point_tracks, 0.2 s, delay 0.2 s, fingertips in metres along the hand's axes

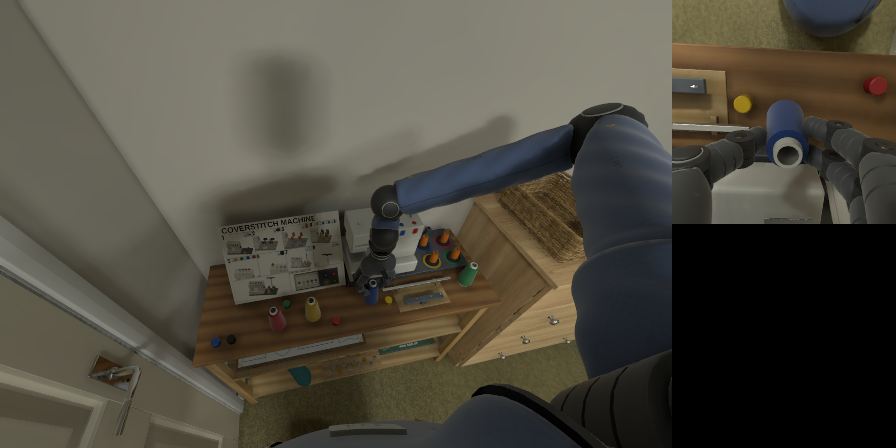R 128 213 868, 0 70 72, -98 13 -13, 32, tips 0 -27 177, 15 27 178, -15 28 178. Base. Camera 881, 0 -70 -71
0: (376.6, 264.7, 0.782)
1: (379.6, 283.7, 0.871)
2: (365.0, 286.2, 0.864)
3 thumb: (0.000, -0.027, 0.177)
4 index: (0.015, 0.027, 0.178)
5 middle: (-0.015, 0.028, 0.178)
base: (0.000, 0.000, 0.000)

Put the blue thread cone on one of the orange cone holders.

0: (409.9, 258.2, 0.737)
1: (407.6, 280.0, 0.824)
2: (396.6, 280.5, 0.822)
3 thumb: (0.000, -0.015, 0.173)
4 index: (0.015, 0.019, 0.175)
5 middle: (-0.015, 0.018, 0.175)
